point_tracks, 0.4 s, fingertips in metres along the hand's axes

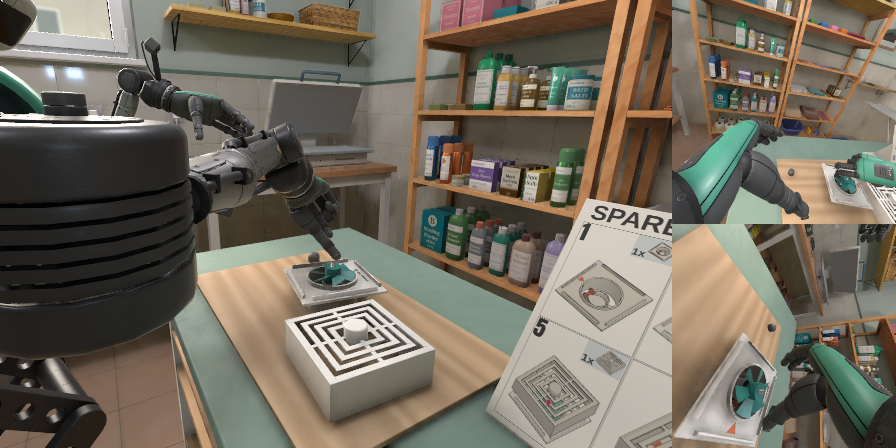R -13 32 654, 53 77 36, -21 -29 93, 78, tips 15 -1 126, 23 92 125, 6 92 125, -10 40 66, -21 39 59. L -237 -198 802, 57 76 -32, -73 29 -62, 96, tips 15 12 123, 21 -106 124, 4 -106 125, -13 -107 122, -28 -104 102. Camera 338, 1 -96 -28
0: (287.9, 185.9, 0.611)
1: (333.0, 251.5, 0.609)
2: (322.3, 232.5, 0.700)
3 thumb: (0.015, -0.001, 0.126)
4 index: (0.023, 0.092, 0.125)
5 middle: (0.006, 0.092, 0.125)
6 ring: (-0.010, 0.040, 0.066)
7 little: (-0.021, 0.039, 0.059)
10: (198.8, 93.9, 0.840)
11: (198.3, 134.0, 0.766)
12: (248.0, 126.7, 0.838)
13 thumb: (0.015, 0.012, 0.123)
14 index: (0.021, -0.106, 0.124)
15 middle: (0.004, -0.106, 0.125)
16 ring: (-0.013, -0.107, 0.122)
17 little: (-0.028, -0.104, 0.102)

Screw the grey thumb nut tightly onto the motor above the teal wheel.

0: (297.8, 166.6, 0.673)
1: (326.3, 229.8, 0.687)
2: (315.7, 219.1, 0.751)
3 thumb: (0.015, 0.012, 0.124)
4 index: (0.023, 0.074, 0.125)
5 middle: (0.006, 0.078, 0.125)
10: (199.0, 94.0, 0.841)
11: (198.5, 134.1, 0.767)
12: (248.1, 126.8, 0.839)
